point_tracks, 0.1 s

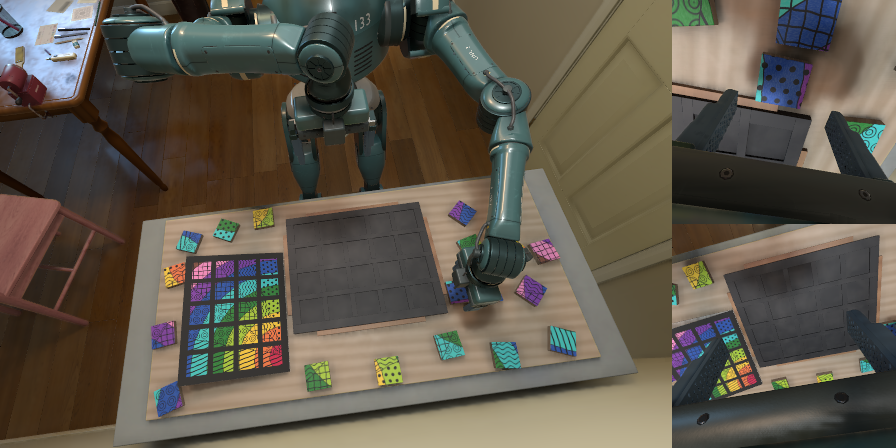R -3 -131 589, 4 41 91, 99 -13 1, 110. L 289 144 731, 6 42 91, 11 90 -42, 82. Base. Camera 820, -4 -41 -91
0: (329.5, 102.0, 0.479)
1: (298.0, 156.0, 0.588)
2: (368.5, 146.8, 0.590)
10: (480.9, 271.4, 0.622)
11: (469.0, 309.1, 0.709)
12: (456.6, 264.8, 0.753)
base: (0.000, 0.000, 0.000)

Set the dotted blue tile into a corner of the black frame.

0: (329.5, 102.0, 0.479)
1: (298.0, 155.9, 0.588)
2: (368.5, 146.8, 0.590)
10: (478.5, 273.5, 0.637)
11: (465.4, 306.0, 0.728)
12: (455.7, 270.5, 0.763)
